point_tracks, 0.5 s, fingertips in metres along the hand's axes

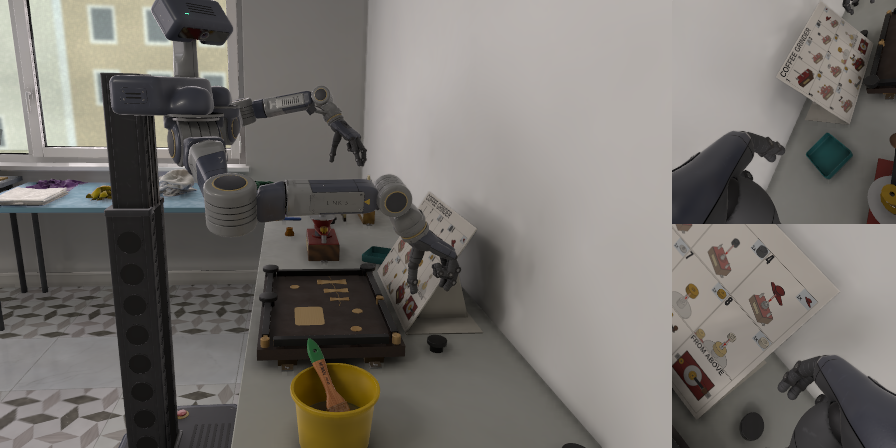R 200 131 1082, -3 96 28, 92 -8 37, 60, tips 15 9 124, 24 84 125, 6 84 125, -10 40 66, -21 39 60. L 34 -215 1731, -2 97 26, -82 -16 54, 96, tips 15 12 123, 24 -106 124, 6 -107 125, -10 -41 66, -22 -39 60. Base. Camera 555, 2 -96 -26
0: (433.3, 230.5, 1.049)
1: (412.5, 286.8, 1.067)
2: (444.8, 282.0, 1.097)
3 thumb: (0.015, 0.009, 0.124)
4 index: (0.024, 0.084, 0.125)
5 middle: (0.006, 0.084, 0.125)
6 ring: (-0.010, 0.040, 0.066)
7 little: (-0.021, 0.039, 0.060)
10: (345.9, 124.1, 1.700)
11: (331.1, 158.3, 1.763)
12: (359.5, 161.6, 1.699)
13 thumb: (0.015, 0.012, 0.123)
14 index: (0.024, -0.106, 0.124)
15 middle: (0.006, -0.107, 0.125)
16 ring: (-0.010, -0.041, 0.066)
17 little: (-0.022, -0.039, 0.060)
base: (0.000, 0.000, 0.000)

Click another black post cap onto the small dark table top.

0: (441.7, 272.4, 1.063)
1: (420.6, 326.7, 1.084)
2: (454.1, 322.2, 1.107)
10: (345.9, 124.1, 1.700)
11: (331.1, 158.3, 1.762)
12: (359.4, 161.5, 1.699)
14 index: (0.024, -0.106, 0.125)
16 ring: (-0.010, -0.041, 0.065)
17 little: (-0.021, -0.039, 0.059)
